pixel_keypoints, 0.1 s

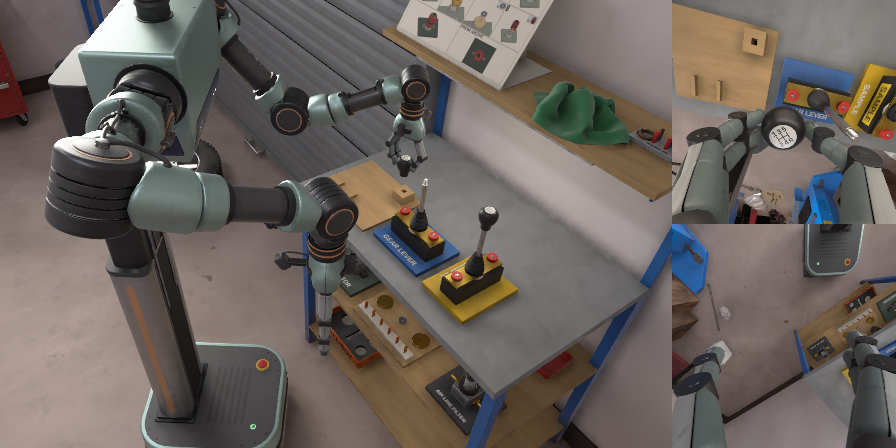R -17 149 979, -2 74 68, 3 -68 74, 126, tips 0 -75 146, 12 74 147, -12 74 147. L 186 -166 1521, -2 74 68, 69 50 -53, 38, tips 0 28 145, 12 -27 147, -12 -26 147. Base. Camera 1152, 2 -74 -68

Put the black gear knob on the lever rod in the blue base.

R490556500487679500491580500i500500500m500500500 L588340466590404471575394463t500480494i500517496m500515496 B500500500
